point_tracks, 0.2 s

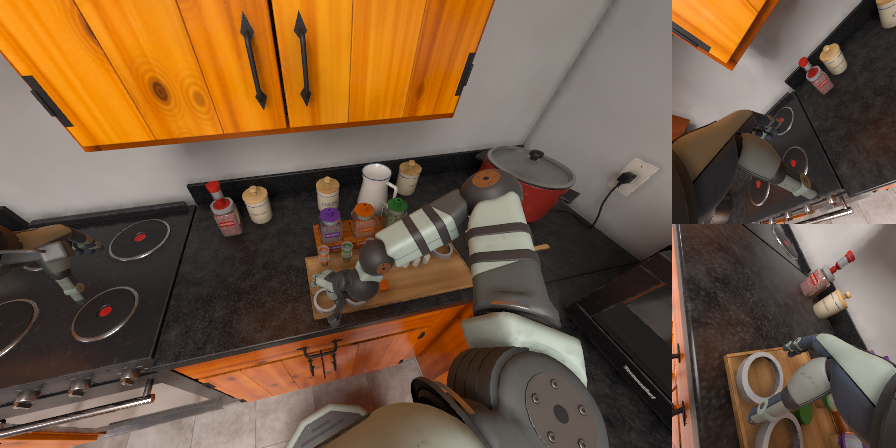R -25 199 654, 0 68 74, -72 -52 47, 81, tips 12 -10 103, 20 89 104, 6 90 106, -8 34 55. L -389 72 366, 0 68 73, 43 66 -62, 81, tips 13 10 103, 18 -89 104, 3 -89 105, -11 -90 102. Base. Camera 668, 0 -68 -73
0: (324.9, 271.7, 0.566)
1: (339.1, 306.4, 0.631)
2: (314.0, 282.7, 0.678)
3: (0.012, -0.010, 0.103)
4: (0.020, 0.089, 0.104)
5: (0.006, 0.090, 0.106)
6: (-0.008, 0.034, 0.055)
10: (9.2, 214.7, 0.279)
11: (79.1, 296.4, 0.335)
12: (93.5, 246.0, 0.397)
13: (0.013, 0.010, 0.103)
14: (0.018, -0.089, 0.104)
15: (0.003, -0.089, 0.105)
16: (-0.011, -0.090, 0.102)
base: (0.000, 0.000, 0.000)

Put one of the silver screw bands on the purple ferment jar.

0: (324.5, 274.9, 0.577)
1: (337.9, 308.1, 0.643)
2: (314.4, 285.8, 0.687)
3: (0.012, -0.002, 0.104)
4: (0.020, 0.081, 0.105)
5: (0.006, 0.085, 0.105)
6: (-0.008, 0.034, 0.056)
10: (9.3, 214.7, 0.279)
11: (79.2, 296.3, 0.336)
12: (93.6, 245.9, 0.398)
